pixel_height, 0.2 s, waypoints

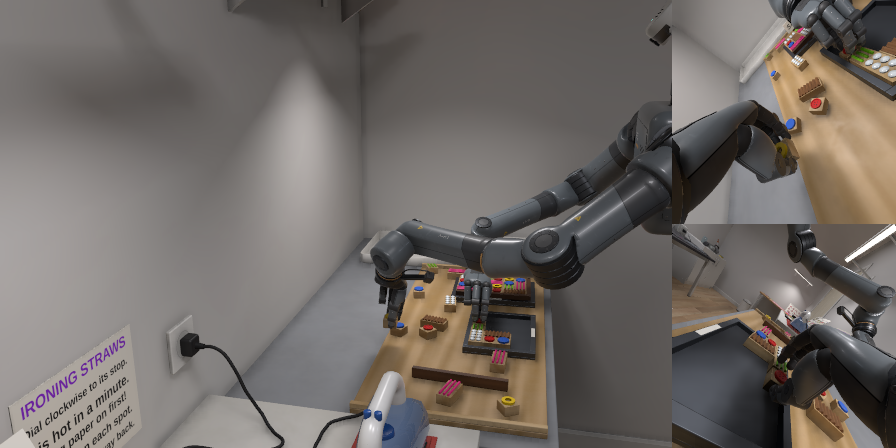R 342 658 1513, -14 88 -46, -24 -48 -85, 36, tips 17 21 123, 26 73 125, 6 73 125, -13 41 63. L 117 620 1431, -13 99 2, -20 -1 -98, 27, tips 17 -26 123, 26 -69 125, 6 -69 124, -13 -42 57. Base. Camera 709, -1 26 97, 100 3 0

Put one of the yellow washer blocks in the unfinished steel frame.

R478318051502500499501t500499501i500501500m500499500r500500502 L392316092500500500486t501490498i500505499m500505498r500501500 B500500500
